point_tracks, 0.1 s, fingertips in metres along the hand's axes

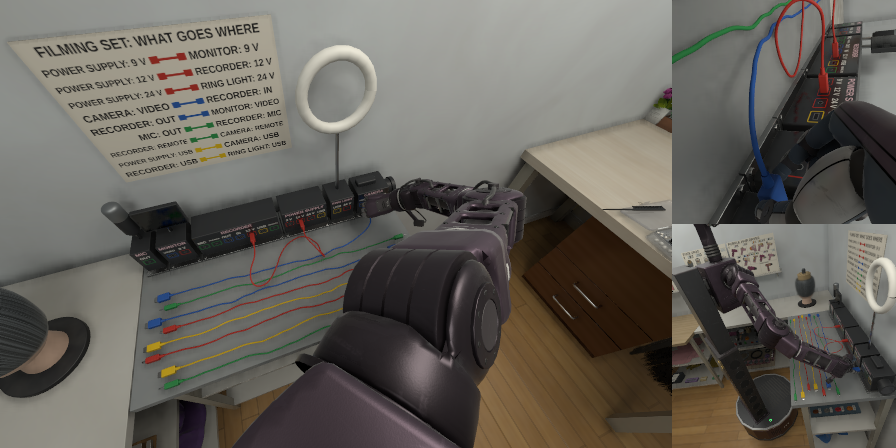R 102 -38 840, -23 2 97, -94 26 -22, 8, tips 12 24 105, 13 53 105, 5 37 56, -8 35 50, -18 34 45. Base. Head -59 52. Camera 697, 0 -61 -79
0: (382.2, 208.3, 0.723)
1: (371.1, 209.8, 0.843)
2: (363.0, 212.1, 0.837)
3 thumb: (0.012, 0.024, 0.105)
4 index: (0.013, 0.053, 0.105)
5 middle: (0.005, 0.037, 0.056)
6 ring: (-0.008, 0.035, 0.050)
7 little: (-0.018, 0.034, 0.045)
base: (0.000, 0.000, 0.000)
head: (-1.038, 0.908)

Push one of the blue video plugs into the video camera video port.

0: (380.1, 205.9, 0.725)
1: (369.2, 208.5, 0.845)
2: (363.4, 210.0, 0.841)
3 thumb: (0.012, 0.030, 0.103)
4 index: (0.014, 0.047, 0.104)
6 ring: (-0.009, 0.035, 0.050)
